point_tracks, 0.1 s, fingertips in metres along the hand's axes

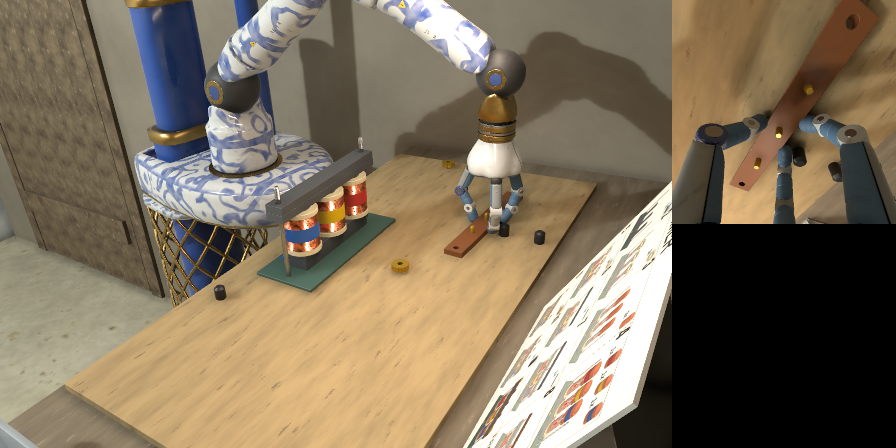R 269 -9 996, 6 88 47, 80 24 -56, 40, tips 0 -30 147, 23 15 146, -22 14 146. Base. Camera 498, -9 -88 -46
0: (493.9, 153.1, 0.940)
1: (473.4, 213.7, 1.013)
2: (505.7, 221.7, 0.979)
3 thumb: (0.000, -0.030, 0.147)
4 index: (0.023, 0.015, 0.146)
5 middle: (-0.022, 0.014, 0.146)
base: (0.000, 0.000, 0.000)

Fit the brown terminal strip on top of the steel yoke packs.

0: (493.9, 155.3, 0.942)
1: (477.9, 216.5, 1.011)
2: (499.9, 222.2, 0.988)
3 thumb: (0.000, -0.016, 0.143)
4 index: (0.012, 0.007, 0.142)
5 middle: (-0.012, 0.007, 0.142)
